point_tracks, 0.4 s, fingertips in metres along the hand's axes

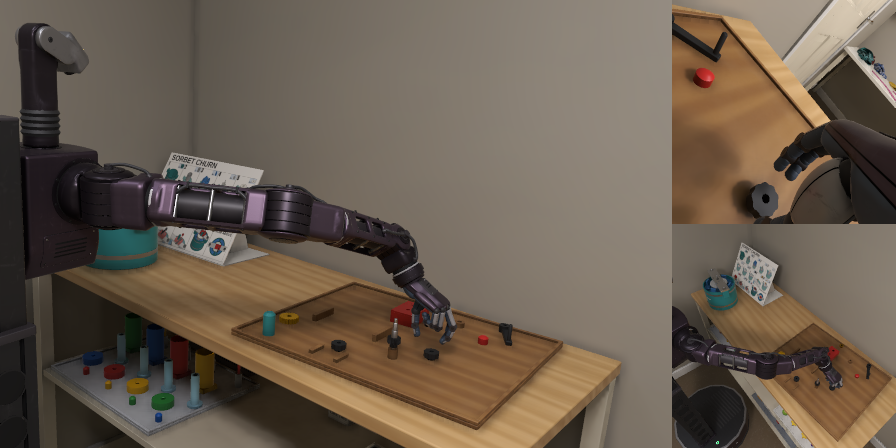R 189 221 1288, -7 97 23, 91 15 -39, 41, tips 13 12 105, 20 66 105, 5 67 105, -8 34 56, -18 32 50. Base. Camera 547, 7 -97 -22
0: (435.7, 276.2, 1.261)
1: (414.8, 330.0, 1.300)
2: (444.4, 336.7, 1.276)
3 thumb: (0.013, 0.012, 0.105)
4 index: (0.020, 0.066, 0.105)
5 middle: (0.005, 0.067, 0.105)
6 ring: (-0.008, 0.034, 0.056)
7 little: (-0.018, 0.032, 0.050)
base: (0.000, 0.000, 0.000)

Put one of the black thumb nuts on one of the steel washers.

0: (438.6, 281.3, 1.254)
1: (417.5, 335.0, 1.293)
2: (447.1, 342.1, 1.269)
3 thumb: (0.013, 0.013, 0.105)
6 ring: (-0.008, 0.034, 0.055)
7 little: (-0.018, 0.032, 0.049)
